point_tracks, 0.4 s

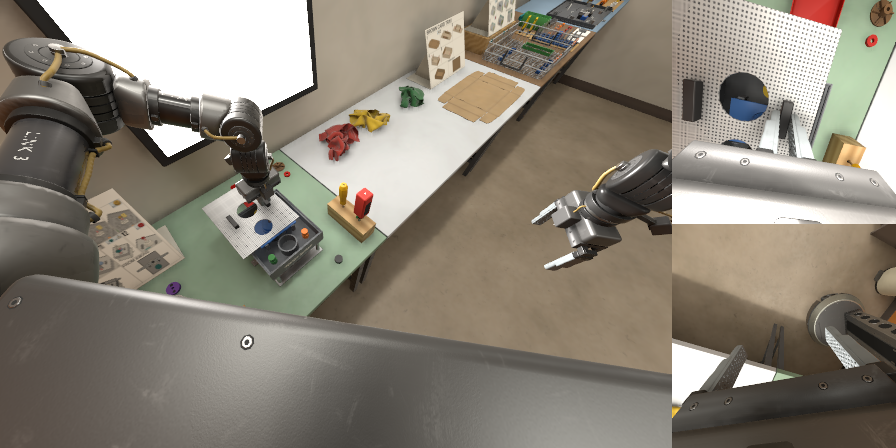R 489 42 521, 0 52 85, -21 84 -51, 110. L -226 -76 704, -14 37 92, 71 -60 36, 14. Base. Camera 1595, 0 -52 -86
0: (596.4, 212.0, 0.418)
1: (538.0, 218.0, 0.554)
2: (553.1, 267.2, 0.488)
10: (256.5, 177.4, 0.594)
11: (267.6, 195.8, 0.710)
12: (258.8, 201.8, 0.698)
base: (0.000, 0.000, 0.000)

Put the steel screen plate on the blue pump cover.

0: (596.8, 212.1, 0.418)
1: (538.2, 218.1, 0.554)
2: (553.3, 267.3, 0.487)
10: (280.2, 185.8, 0.591)
11: (285.7, 204.3, 0.704)
12: (280.6, 208.0, 0.697)
